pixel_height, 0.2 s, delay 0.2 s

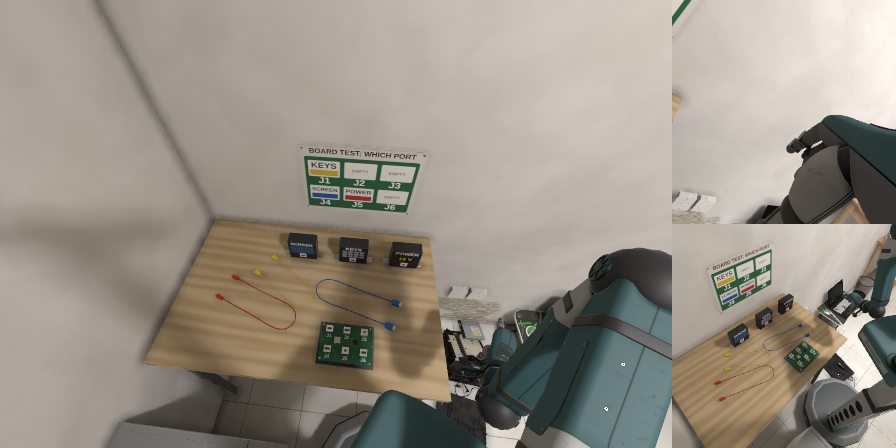R 429 788 238, 26 88 40, 55 -48 69, 71, tips 15 -12 123, 16 105 124, 6 44 77. Base. Head 38 51. Camera 962, 0 77 64, 100 0 0

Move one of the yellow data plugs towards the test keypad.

R480324177503494507484t500512501i500490501m500499498 B500500500
